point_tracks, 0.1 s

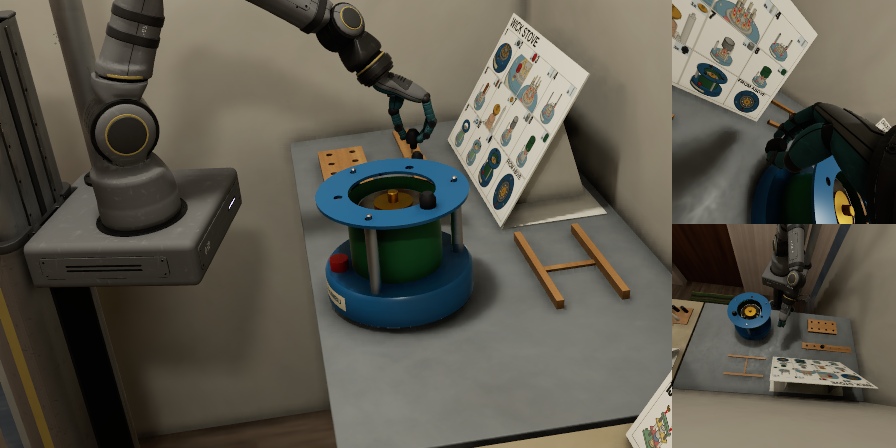R 130 -152 1443, 10 88 47, 95 6 -32, 17, tips 13 23 104, 20 53 105, 5 53 105. Base. Camera 734, -10 -88 -46
0: (407.5, 64.5, 1.387)
1: (401.4, 132.8, 1.449)
2: (422.8, 133.2, 1.437)
3: (0.013, 0.023, 0.104)
4: (0.020, 0.053, 0.105)
5: (0.005, 0.053, 0.105)
base: (0.000, 0.000, 0.000)

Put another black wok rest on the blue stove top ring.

0: (405.3, 57.5, 1.325)
1: (403.6, 129.2, 1.385)
2: (416.9, 129.9, 1.376)
3: (0.013, 0.036, 0.100)
4: (0.019, 0.048, 0.104)
5: (0.005, 0.045, 0.102)
